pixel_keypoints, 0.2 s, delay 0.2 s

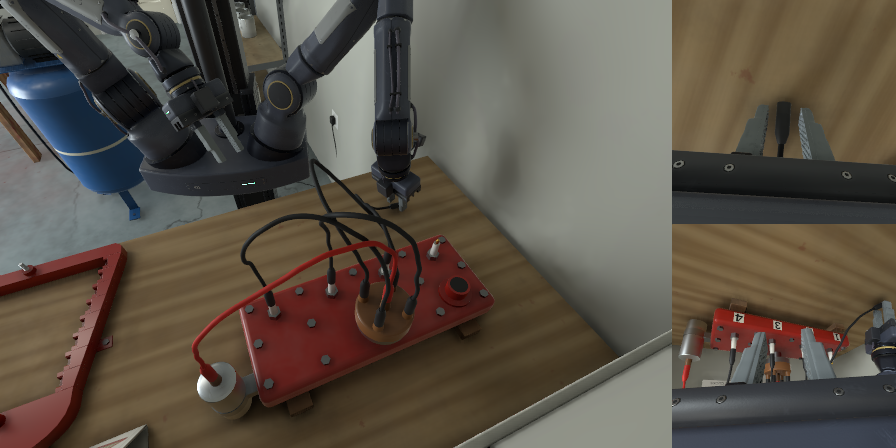R -211 -143 652, 45 80 39, 63 -60 50, 34. L 154 -56 838, 19 50 84, 65 58 -49, 30. Base. Camera 628, -1 -65 -76

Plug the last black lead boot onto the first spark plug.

R355303500 L557423507567475506552459506 B500500500
